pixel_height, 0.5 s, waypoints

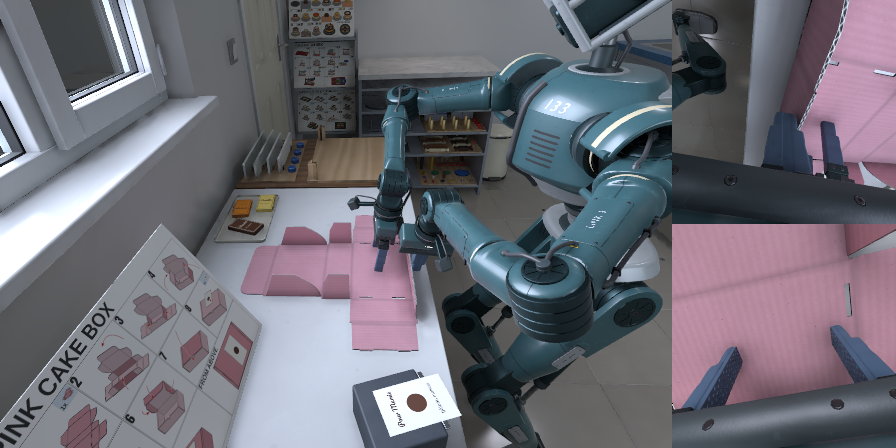R 84 625 817, -16 99 1, 4 0 100, 92. L 162 574 707, -10 94 32, -99 -12 5, 0. Base. Camera 641, -2 54 84, 100 4 0

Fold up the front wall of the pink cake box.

R377257004501498498500 L401271046500500500500 B500500500
